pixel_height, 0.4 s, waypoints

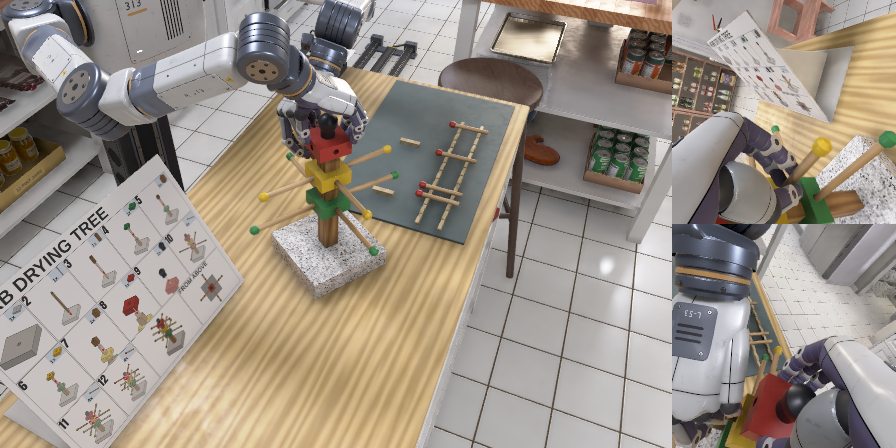R -13 585 807, -5 99 12, 92 0 40, 54, tips 15 13 124, 21 81 125, 4 82 126, -13 84 122, -28 77 109. L -46 661 860, 21 91 -34, 85 0 53, 3, tips 17 -38 124, 24 -55 126, 6 -56 125, -10 -43 56, -22 -42 51. Base. Camera 882, 0 70 71, 100 -1 0

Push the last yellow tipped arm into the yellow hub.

R325132295500500500485t504535492i499480497m500488498r500495499l500500500 L310148222500504501501t500502500i500498500m500498500r500501500l500500500 B500500500
